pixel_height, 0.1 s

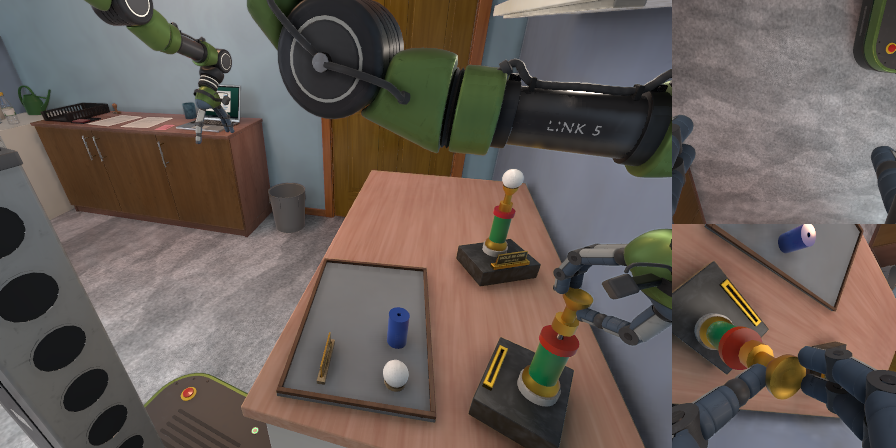R 301 302 322, -19 80 58, -28 -61 74, 21, tips 0 -20 145, 12 19 146, -12 19 146. L -427 313 1174, 0 100 0, -44 0 -90, 126, tips 0 75 145, 12 -74 147, -12 -74 147. Base. Camera 535, -1 50 86, 100 2 0

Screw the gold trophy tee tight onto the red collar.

R578301228501500500485t500511496i500490496m500490496 L214133223500500500500 B500500500
